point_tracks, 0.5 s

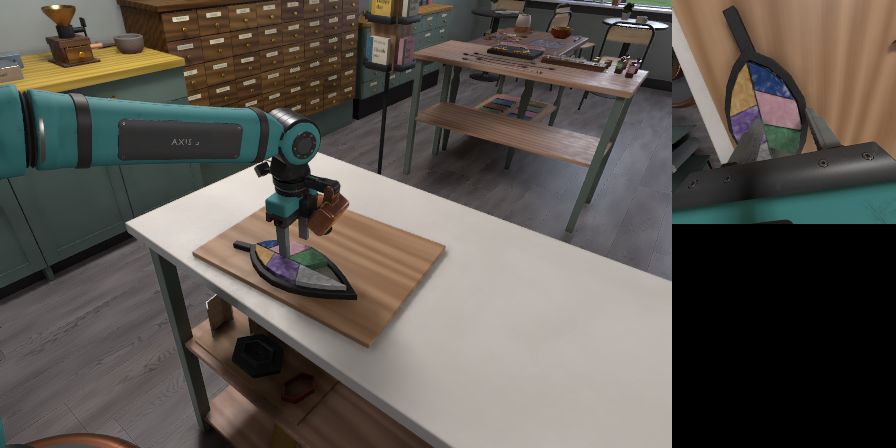R -83 36 862, -2 83 56, 48 -48 73, 59. Camera 1427, 2 -83 -56
0: (291.3, 188.6, 0.795)
1: (282.3, 251.2, 0.834)
2: (304.0, 231.1, 0.891)

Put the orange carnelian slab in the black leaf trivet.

0: (305.9, 153.3, 0.901)
1: (292.0, 206.4, 0.952)
2: (321.3, 198.5, 0.983)
